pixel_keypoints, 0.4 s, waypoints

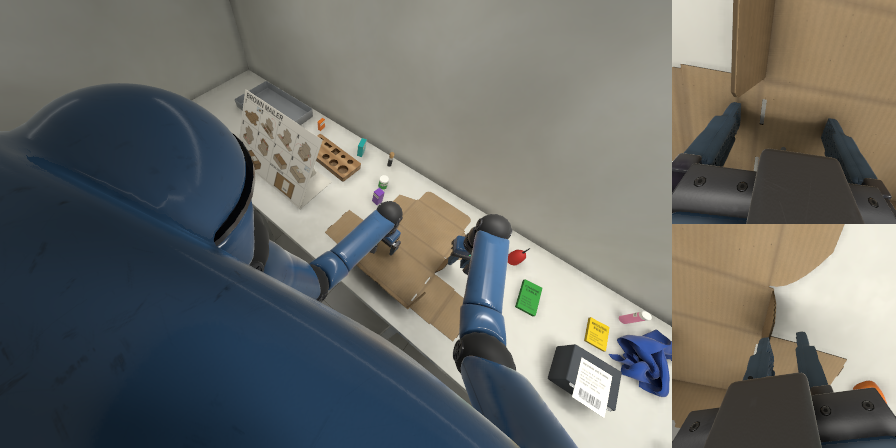R 395 123 846, 0 50 87, 96 24 -13, 28. L 169 69 959, 6 44 90, 72 60 -34, 92. Base. Camera 889, 0 -50 -87

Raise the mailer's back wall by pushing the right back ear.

R635528498604558486632546510 L535510503544543503522515503 B499500500
